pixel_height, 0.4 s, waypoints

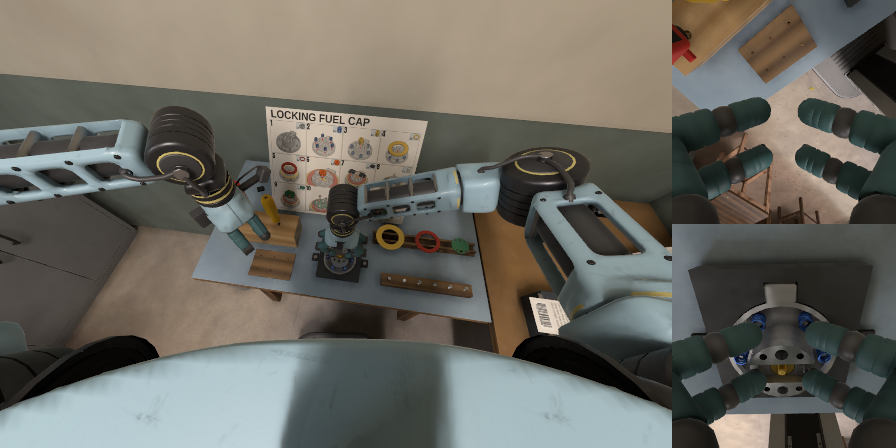R 16 601 260, 0 100 0, 99 0 -16, 24, tips 19 -20 109, 19 20 110, -19 20 109, -19 -20 109. L -179 409 214, 0 100 0, 71 0 -71, 15, tips 19 16 109, 19 -16 109, -19 -15 109, -19 16 109. Base. Head 0 60. Camera 635, 0 87 50, 100 0 0

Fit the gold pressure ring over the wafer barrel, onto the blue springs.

R341241090500500500501t500499500i500500500m500500500r500500500 L246232225500500500501t500500500i500500500m500501500r500500500 B500500500
